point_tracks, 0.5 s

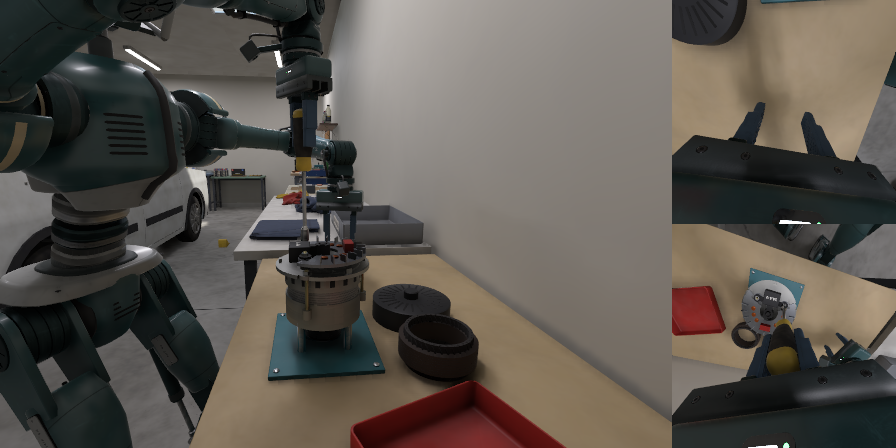R -55 -144 567, 0 98 20, -57 -16 80, 29. L 10 36 829, -1 98 20, -99 -4 16, 52. Base. Camera 327, 0 -98 -19
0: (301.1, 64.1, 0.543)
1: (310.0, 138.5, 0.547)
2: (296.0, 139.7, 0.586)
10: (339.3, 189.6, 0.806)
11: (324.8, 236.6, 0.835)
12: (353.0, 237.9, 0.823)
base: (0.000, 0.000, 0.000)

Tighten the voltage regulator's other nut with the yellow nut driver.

0: (301.2, 67.5, 0.544)
1: (304.5, 141.9, 0.559)
2: (300.8, 142.4, 0.577)
10: (339.2, 189.5, 0.805)
11: (324.7, 236.5, 0.835)
12: (352.9, 237.9, 0.823)
